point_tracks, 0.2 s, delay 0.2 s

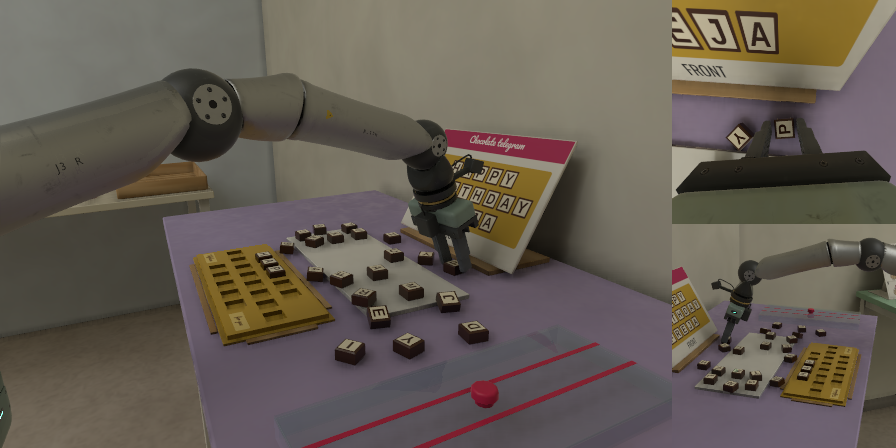R 209 64 839, 33 84 43, 53 21 -82, 36. Camera 322, -4 -96 -27
0: (437.2, 200.5, 0.788)
1: (442.4, 255.0, 0.862)
2: (465.7, 263.6, 0.816)

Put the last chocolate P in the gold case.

0: (437.9, 200.4, 0.788)
1: (445.0, 255.9, 0.857)
2: (463.2, 262.8, 0.821)
